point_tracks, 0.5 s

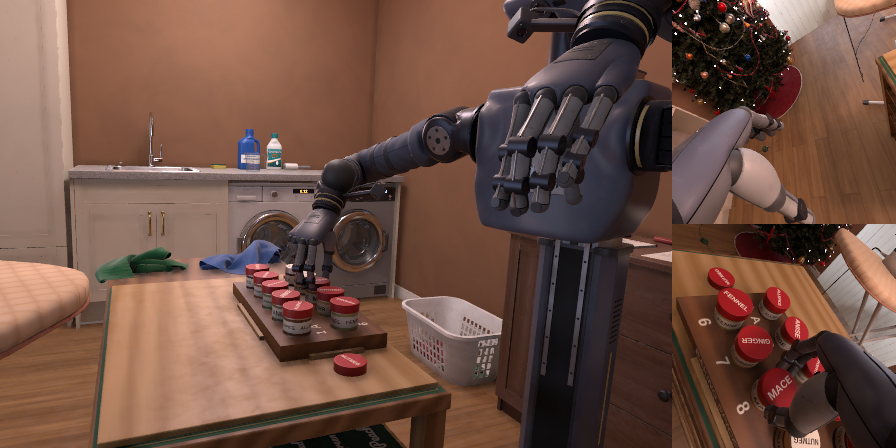R -37 107 937, -1 99 13, -52 11 -85, 41, tips 15 18 124, 23 75 125, 6 74 125, -10 43 56, -22 42 51. L 180 -26 422, -4 99 16, 76 -7 64, 96, tips 15 12 123, 21 -106 124, 4 -106 125, -13 -107 122, -28 -104 102. Base. Camera 334, 4 -99 -16
0: (316.0, 216.9, 0.921)
1: (324.6, 275.5, 0.963)
2: (306.9, 282.0, 0.911)
3: (0.015, 0.018, 0.124)
4: (0.023, 0.075, 0.125)
5: (0.006, 0.074, 0.125)
6: (-0.010, 0.043, 0.056)
7: (-0.022, 0.042, 0.051)
10: (558.2, 49.3, 0.403)
11: (572.3, 191.3, 0.459)
12: (507.0, 195.5, 0.385)
13: (0.015, 0.012, 0.123)
14: (0.021, -0.106, 0.124)
15: (0.004, -0.106, 0.125)
16: (-0.013, -0.107, 0.122)
17: (-0.028, -0.104, 0.102)
base: (0.000, 0.000, 0.000)

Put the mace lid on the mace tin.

0: (316.2, 216.7, 0.922)
1: (326.4, 274.7, 0.969)
2: (305.3, 282.4, 0.907)
3: (0.015, 0.010, 0.124)
4: (0.024, 0.082, 0.126)
5: (0.006, 0.081, 0.125)
6: (-0.010, 0.043, 0.057)
